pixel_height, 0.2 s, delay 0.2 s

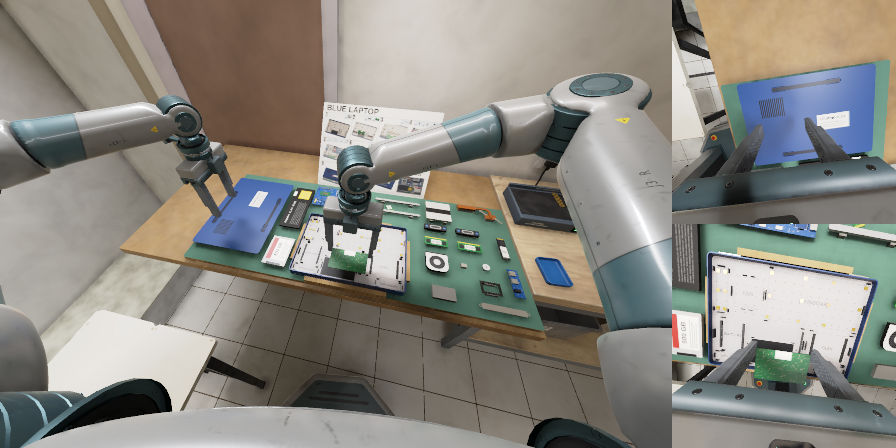R 40 510 348, 1 100 0, 98 -1 -21, 99. L -340 476 495, 0 100 0, 21 0 98, 76. Base. Camera 595, 0 76 65, 100 0 0

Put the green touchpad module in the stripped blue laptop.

R339253052500500501497 L223201120 B500500500
